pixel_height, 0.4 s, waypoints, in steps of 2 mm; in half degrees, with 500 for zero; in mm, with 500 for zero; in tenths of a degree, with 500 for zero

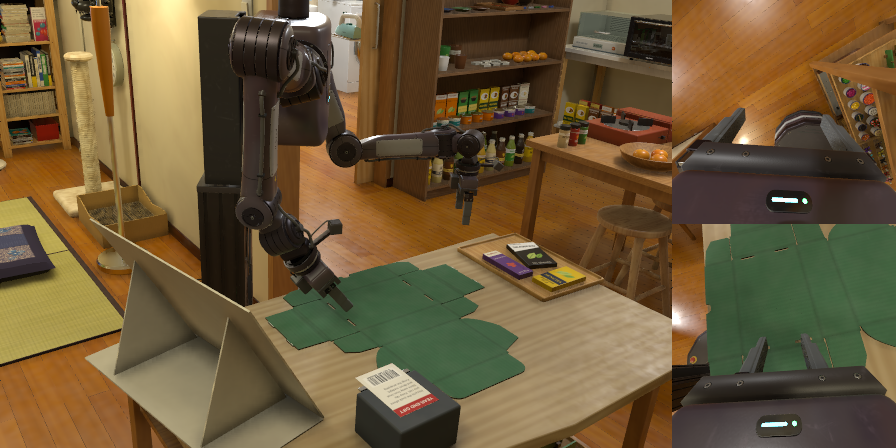R 31 688 1210, 55 78 29, 44 2 -90, 48. L 391 745 1828, 0 100 0, -1 0 -100, 110. Base. Camera 1494, 1 40 92, 100 -3 0

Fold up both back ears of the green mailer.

R329307403503550512453 L462212374500500500500 B500500500
